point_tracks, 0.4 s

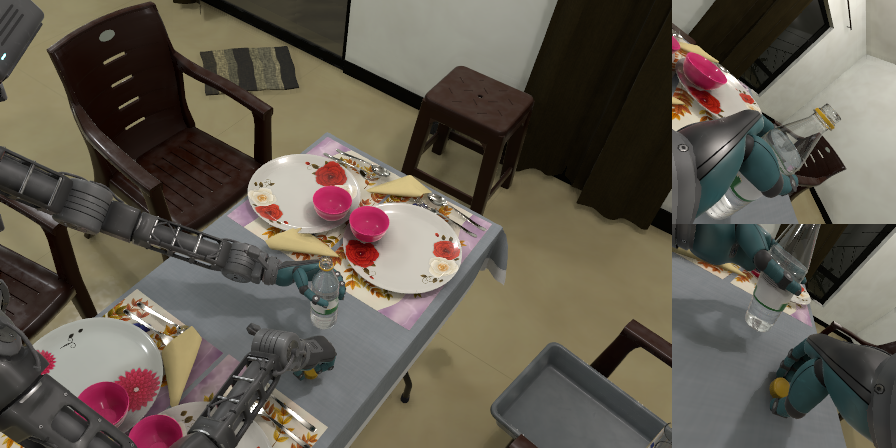R -54 315 1439, -8 68 73, 79 -40 46, 32, tips 15 22 125, 24 68 126, 6 70 125, -10 40 66. L -7 159 1453, 65 65 -38, -74 44 -50, 33, tips 16 -21 123, 21 -69 124, 4 -68 125, -12 -76 121. Base. Camera 2026, 8 -68 -73
0: (313.1, 337.6, 1.352)
1: (300.2, 374.3, 1.427)
2: (319.6, 362.2, 1.451)
3: (0.015, 0.022, 0.125)
4: (0.024, 0.068, 0.126)
5: (0.006, 0.070, 0.125)
6: (-0.010, 0.040, 0.066)
10: (297.2, 258.6, 1.499)
11: (322.7, 301.6, 1.440)
12: (340.6, 289.6, 1.467)
13: (0.016, -0.021, 0.123)
14: (0.021, -0.069, 0.124)
15: (0.004, -0.068, 0.125)
16: (-0.012, -0.076, 0.121)
base: (0.000, 0.000, 0.000)

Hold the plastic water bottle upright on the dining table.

0: (313.0, 337.6, 1.352)
1: (304.0, 372.0, 1.432)
2: (315.8, 364.6, 1.447)
3: (0.015, 0.027, 0.124)
4: (0.024, 0.062, 0.126)
5: (0.006, 0.063, 0.125)
10: (297.2, 258.7, 1.500)
11: (325.5, 299.9, 1.445)
12: (337.8, 291.6, 1.464)
13: (0.017, -0.045, 0.117)
14: (0.020, -0.055, 0.121)
15: (0.004, -0.058, 0.121)
16: (-0.012, -0.071, 0.120)
